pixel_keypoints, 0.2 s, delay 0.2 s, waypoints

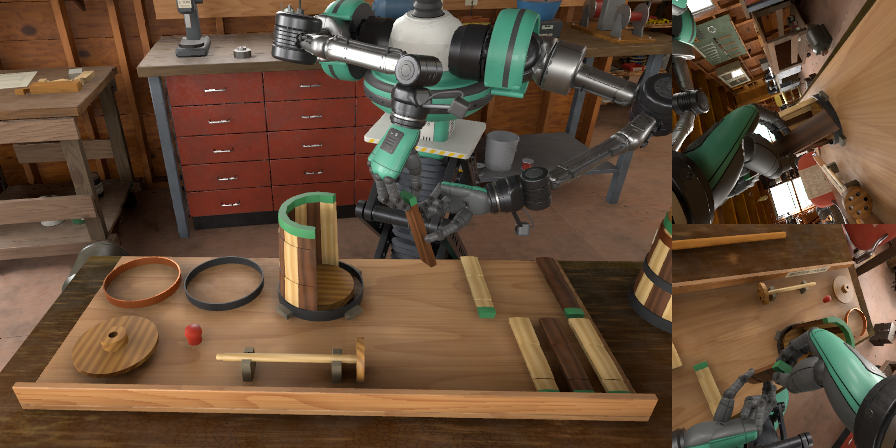R 131 -46 908, 35 65 67, -75 62 -22, 11, tips 16 35 125, 21 61 126, 4 61 127, -10 40 66, -21 39 60. L 167 15 975, -77 59 -23, 55 44 -71, 29, tips 15 -25 124, 24 -69 125, 6 -69 124, -10 -43 56, -22 -42 51. Base. Camera 1440, -1 -86 -52

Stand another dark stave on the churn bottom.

R553385500575455499567465502t498511496i500494499m500493498r500500500l501500500 L629456500595520498576501502t500501500i500499500m500499500r500500500l500500500 B500500500
